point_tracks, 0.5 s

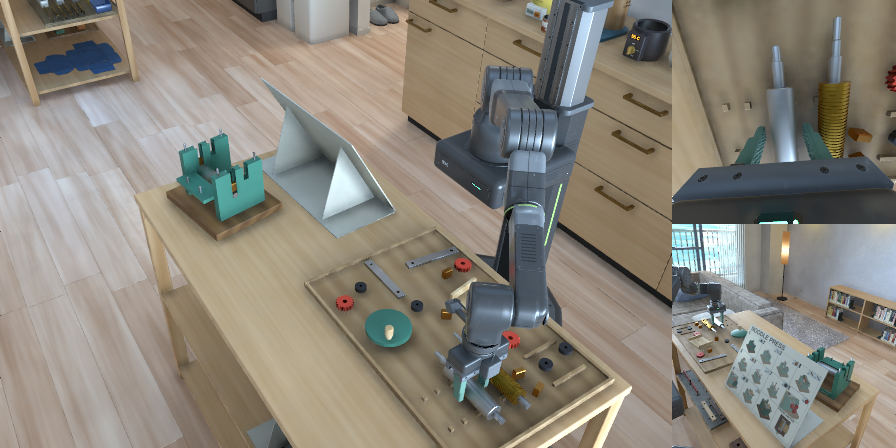R 261 315 1265, 0 78 62, 85 -33 42, 52. Base. Camera 1073, 0 -78 -63
0: (478.5, 344.4, 1.190)
1: (455.6, 393.9, 1.250)
2: (484.0, 377.7, 1.280)
base: (0.000, 0.000, 0.000)

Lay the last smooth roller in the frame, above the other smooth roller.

0: (478.8, 344.0, 1.190)
1: (462.0, 390.0, 1.256)
2: (478.5, 380.5, 1.274)
